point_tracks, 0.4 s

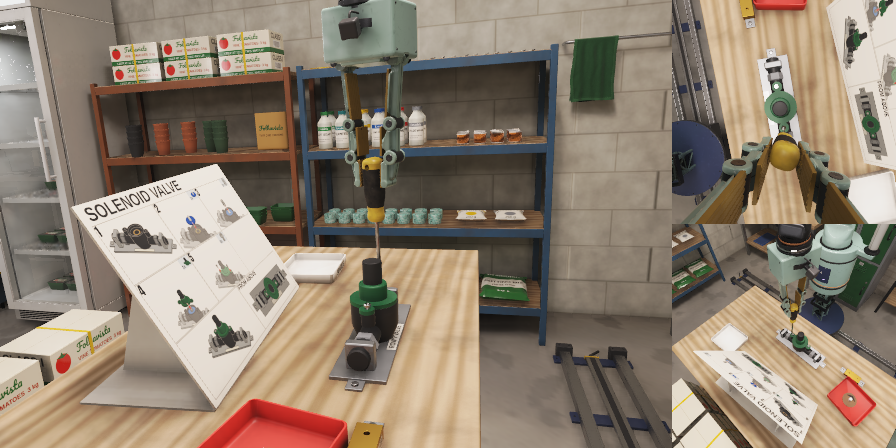R 61 -84 767, 6 97 23, -83 -8 55, 32. Camera 362, -6 -97 -23
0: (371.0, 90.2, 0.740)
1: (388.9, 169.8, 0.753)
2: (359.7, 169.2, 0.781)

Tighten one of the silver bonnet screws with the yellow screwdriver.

0: (371.6, 94.2, 0.739)
1: (377.3, 174.1, 0.758)
2: (372.0, 172.7, 0.777)
